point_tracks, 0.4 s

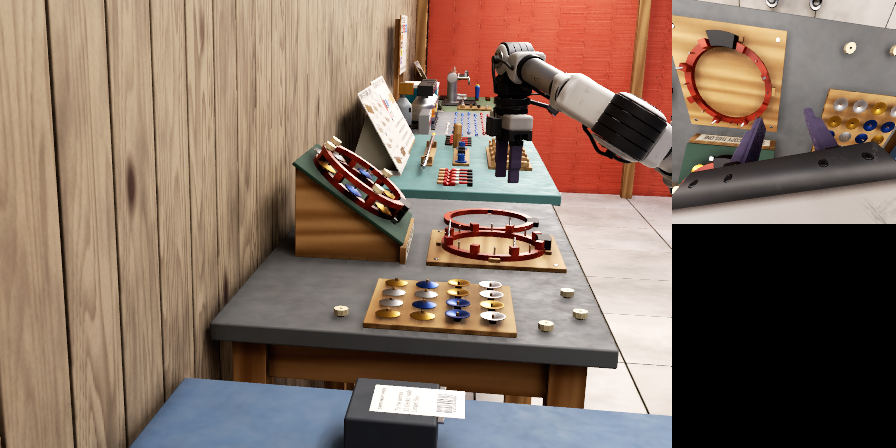R 340 -100 1663, -2 97 24, 19 24 -95, 55. Base. Camera 490, 1 -97 -23
0: (510.0, 112.4, 1.635)
1: (498.9, 169.7, 1.699)
2: (513.3, 176.4, 1.628)
base: (0.000, 0.000, 0.000)

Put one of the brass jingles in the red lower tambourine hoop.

0: (489.1, 141.0, 1.577)
1: (475.4, 199.2, 1.639)
2: (494.9, 207.4, 1.571)
